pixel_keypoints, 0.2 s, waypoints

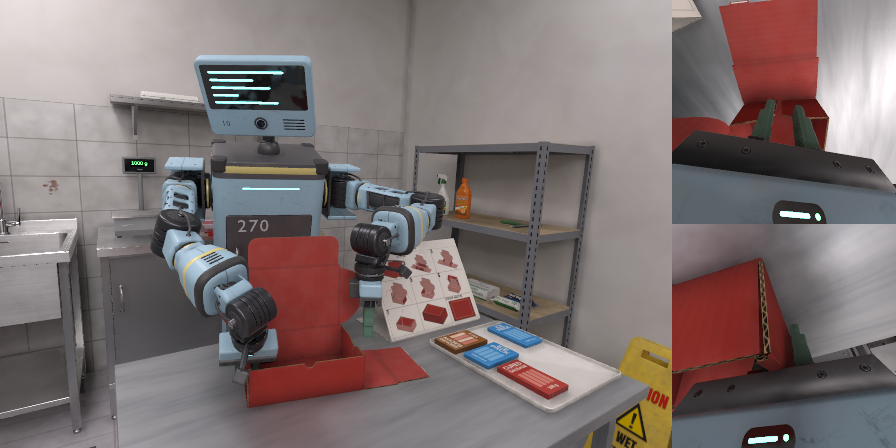R -193 320 823, -19 77 61, -96 0 -29, 20. L 73 241 881, -2 99 15, -1 15 -99, 26. Base. Camera 480, 3 -99 -16

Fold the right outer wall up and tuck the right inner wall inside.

R413676502416724500403726505 L565584537560659555567653525 B500500500
